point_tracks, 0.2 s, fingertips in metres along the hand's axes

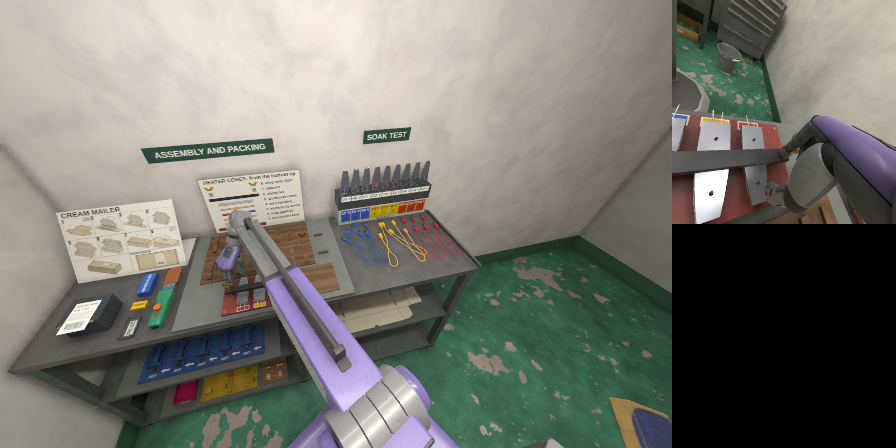R -387 206 911, 0 78 62, -42 56 -71, 20, tips 15 19 122, 15 72 123, 7 36 87, -8 31 78, -18 32 70. Base. Camera 1618, 0 -78 -62
0: (226.5, 254.6, 0.836)
1: (239.0, 272.5, 0.925)
2: (231.5, 280.0, 0.896)
3 thumb: (0.015, 0.019, 0.122)
4 index: (0.015, 0.072, 0.123)
5 middle: (0.007, 0.036, 0.087)
6 ring: (-0.008, 0.031, 0.078)
7 little: (-0.018, 0.032, 0.070)
base: (0.000, 0.000, 0.000)

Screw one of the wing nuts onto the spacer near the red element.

0: (225.6, 256.3, 0.829)
1: (238.1, 274.0, 0.919)
2: (231.0, 282.0, 0.889)
3 thumb: (0.015, 0.018, 0.122)
4 index: (0.015, 0.074, 0.124)
6 ring: (-0.008, 0.031, 0.077)
